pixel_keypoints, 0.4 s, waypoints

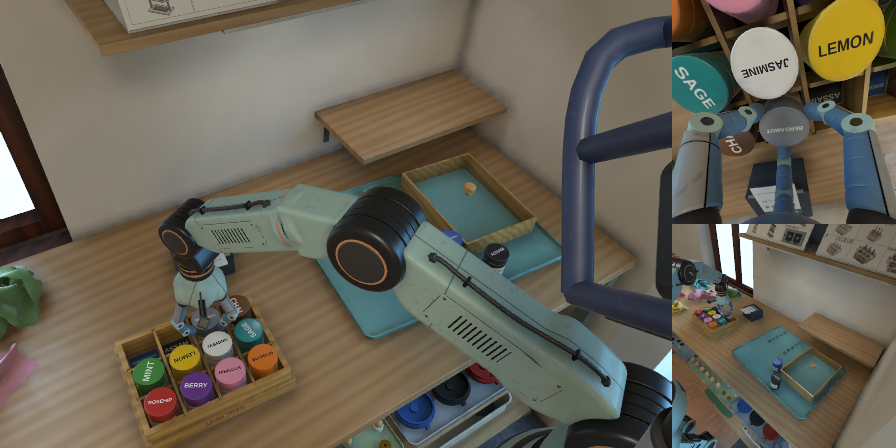R -249 183 1068, -6 70 71, -96 -23 15, 46, tips 0 -31 146, 27 16 146, -27 16 146. Base. Camera 974, 5 -71 -71

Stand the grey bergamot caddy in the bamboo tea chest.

R363580498388647497351632499t500493500i506503500m494503500
